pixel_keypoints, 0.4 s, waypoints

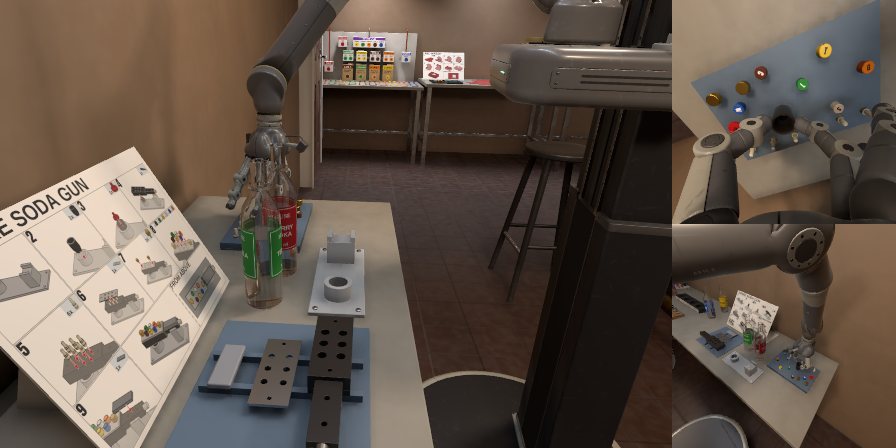R -166 -70 1134, -4 93 35, -45 30 -84, 28, tips 0 -28 175, 30 116 164, 0 24 177, -30 116 164. Base. Camera 451, 2 -92 -39

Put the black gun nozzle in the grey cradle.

R448376480452446475444451486t500511497i500487509m500485495r500487509 B500500500
